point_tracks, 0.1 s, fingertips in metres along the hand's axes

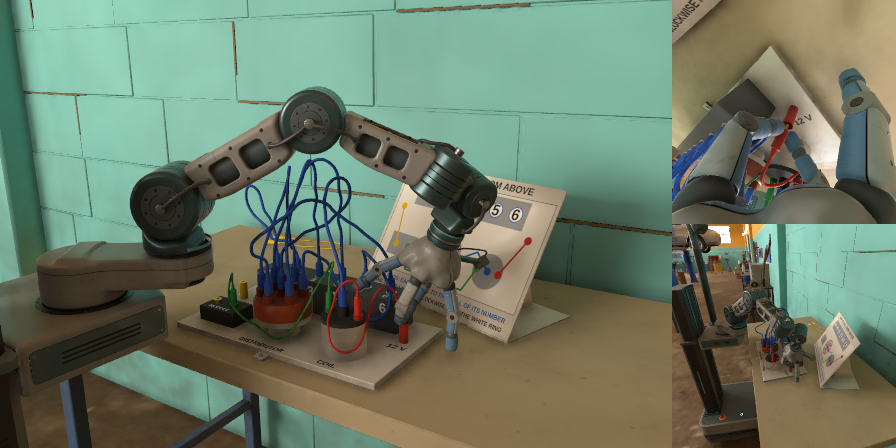R 123 161 1174, -35 83 44, -47 25 -84, 6, tips 0 -12 156, 99 0 155, 0 12 157, -99 0 155. Base. Camera 529, -2 -96 -27
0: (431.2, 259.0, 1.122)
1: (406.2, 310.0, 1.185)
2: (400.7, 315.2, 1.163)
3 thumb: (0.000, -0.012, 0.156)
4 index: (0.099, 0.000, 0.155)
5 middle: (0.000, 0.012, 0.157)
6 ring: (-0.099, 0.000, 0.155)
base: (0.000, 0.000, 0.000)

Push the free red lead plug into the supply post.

0: (432.0, 263.0, 1.124)
1: (406.4, 314.3, 1.185)
2: (402.1, 318.4, 1.168)
3 thumb: (0.000, 0.008, 0.144)
4 index: (0.097, 0.000, 0.156)
5 middle: (0.000, -0.021, 0.133)
6 ring: (-0.097, 0.000, 0.155)
